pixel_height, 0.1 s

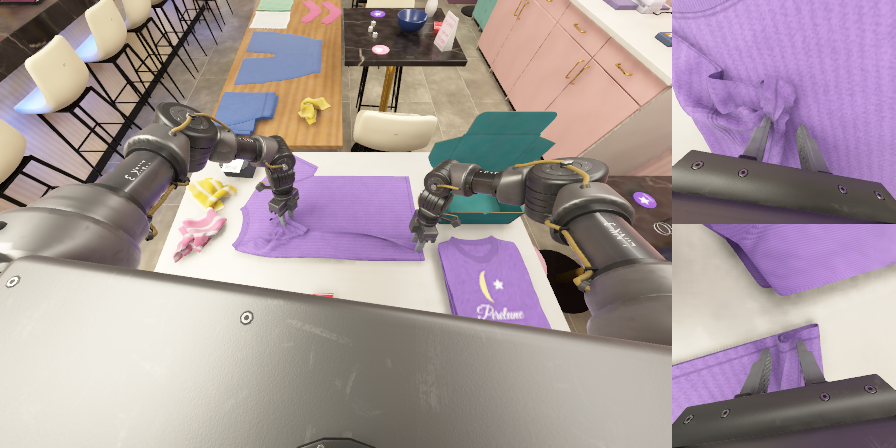R 291 745 315, 0 97 -26, 0 -26 -97, 35. L -185 742 417, -6 98 -20, 49 21 85, 36. Base. Head 8 62. Camera 768, 0 88 47, 100 0 0

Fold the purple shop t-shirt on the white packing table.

R416242022509500500500 L287217024507500498500 B500500500
